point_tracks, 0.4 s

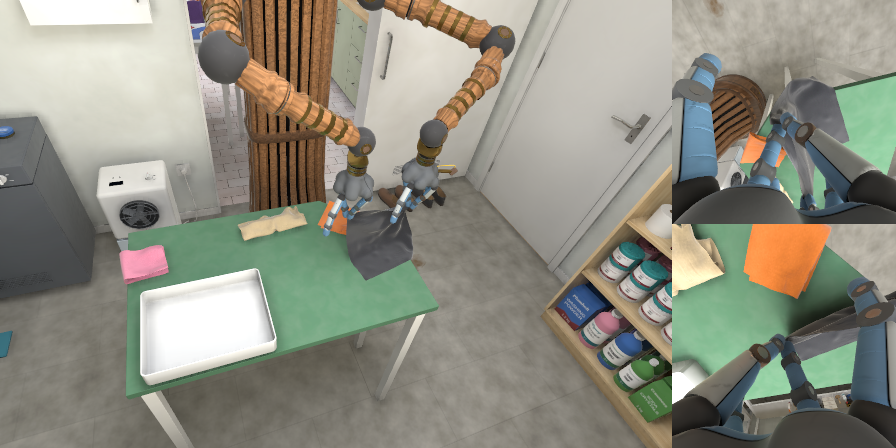R 43 -33 1264, -10 70 71, 76 51 -40, 0, tips 0 -11 184, 116 0 177, 2 3 181, -115 0 177. L 267 -74 1339, -9 70 71, 76 51 -40, 0, tips 0 6 182, 115 0 177, -1 -8 183, -115 0 177. Base. Camera 1860, 9 -70 -70
0: (352.7, 185.4, 1.179)
1: (345.7, 211.7, 1.268)
2: (350.4, 214.7, 1.260)
3: (0.000, -0.011, 0.184)
4: (0.116, 0.000, 0.177)
5: (0.002, 0.003, 0.181)
6: (-0.115, 0.000, 0.177)
10: (419.1, 175.2, 1.254)
11: (413.0, 203.5, 1.335)
12: (408.3, 200.7, 1.343)
13: (0.000, 0.006, 0.182)
14: (0.115, 0.000, 0.177)
15: (-0.001, -0.008, 0.183)
16: (-0.115, 0.000, 0.177)
base: (0.000, 0.000, 0.000)

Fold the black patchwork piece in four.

0: (351.1, 185.0, 1.190)
1: (344.2, 211.1, 1.279)
2: (348.8, 214.0, 1.271)
3: (0.000, 0.014, 0.169)
5: (0.000, -0.023, 0.164)
6: (-0.116, 0.000, 0.177)
10: (417.5, 174.8, 1.264)
11: (411.5, 202.9, 1.345)
12: (406.8, 200.1, 1.353)
13: (0.000, -0.014, 0.170)
14: (0.115, 0.000, 0.178)
15: (0.000, 0.023, 0.165)
